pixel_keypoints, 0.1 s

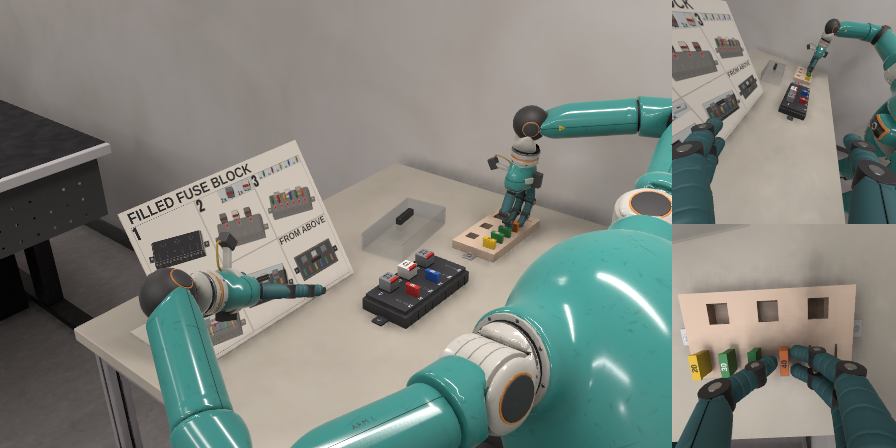R 391 -7 1624, -3 85 53, 67 -37 64, 13, tips 0 -16 145, 12 15 146, -12 14 146. L -94 98 1143, 52 2 85, 85 2 -52, 126, tips 0 75 145, 12 -74 147, -12 -74 147. Base. Camera 814, -4 -88 -47

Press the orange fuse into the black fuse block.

R683422500672497501677491499t500501500i500499500m500498500 B500500500
